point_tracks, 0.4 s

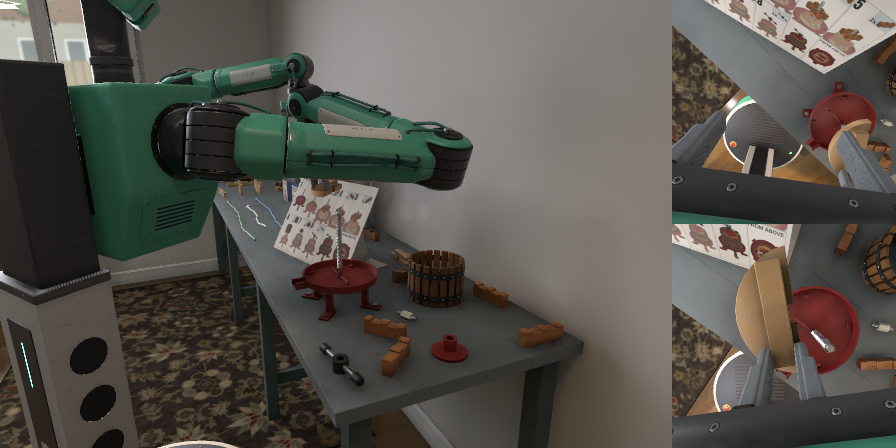R -41 -104 1107, 13 87 48, 92 8 -39, 21. L -99 -238 1254, 2 96 26, 84 12 -53, 110. Base. Camera 512, -3 -96 -27
0: (312.2, 138.0, 1.049)
1: (312.1, 182.4, 1.115)
2: (326.5, 183.2, 1.099)
10: (299.2, 99.1, 1.223)
11: (319.3, 142.4, 1.220)
12: (283.8, 141.2, 1.289)
base: (0.000, 0.000, 0.000)

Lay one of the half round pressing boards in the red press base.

0: (298.1, 141.2, 1.023)
1: (298.6, 186.8, 1.084)
2: (306.5, 186.7, 1.082)
10: (299.1, 99.2, 1.223)
11: (319.3, 142.4, 1.220)
12: (283.8, 141.3, 1.289)
